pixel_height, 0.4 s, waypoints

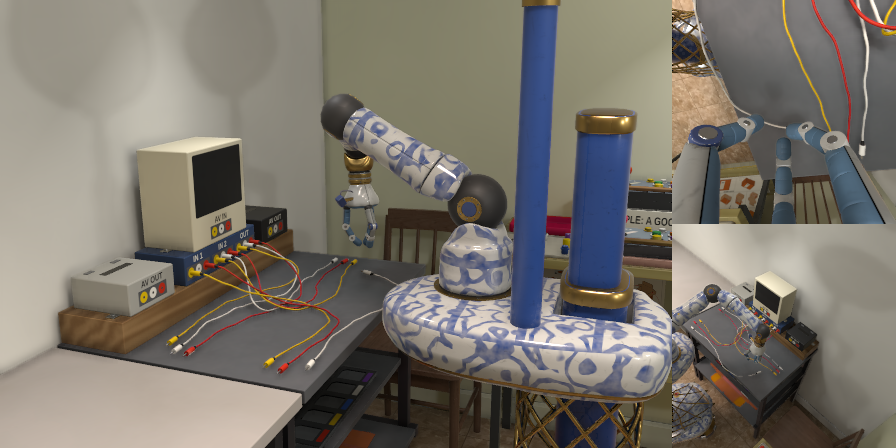R 62 500 1776, 4 99 -11, -41 11 91, 22, tips 0 -34 147, 10 6 146, -10 6 147. Base. Camera 608, 0 25 97, 100 2 0

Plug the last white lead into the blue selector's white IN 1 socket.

R368249065494460496501t500500499i500500500m500500499 B500500500
